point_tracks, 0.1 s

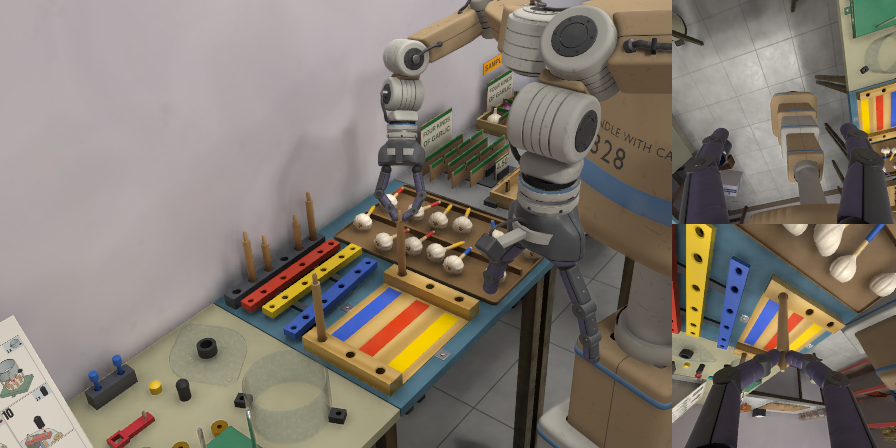R 128 -18 1517, -1 100 8, 98 2 -21, 3, tips 0 -11 145, 0 9 145. L 224 101 851, 8 84 54, -56 -41 72, 126, tips 0 75 146, 0 -74 147. Base. Camera 994, -8 -84 -54
0: (400.7, 152.7, 1.507)
1: (394.1, 213.5, 1.519)
2: (405.7, 213.8, 1.514)
3: (0.000, -0.011, 0.145)
4: (0.000, 0.009, 0.145)
10: (544.5, 223.5, 0.786)
11: (490.8, 283.0, 0.904)
12: (589.8, 348.8, 0.799)
13: (0.000, 0.075, 0.146)
14: (0.000, -0.074, 0.147)
base: (0.000, 0.000, 0.000)

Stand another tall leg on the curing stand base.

0: (400.5, 152.9, 1.508)
1: (394.8, 213.8, 1.520)
2: (404.9, 214.0, 1.516)
3: (0.000, -0.005, 0.143)
4: (0.000, 0.000, 0.142)
10: (543.2, 223.0, 0.787)
11: (489.7, 282.6, 0.905)
12: (588.5, 348.3, 0.800)
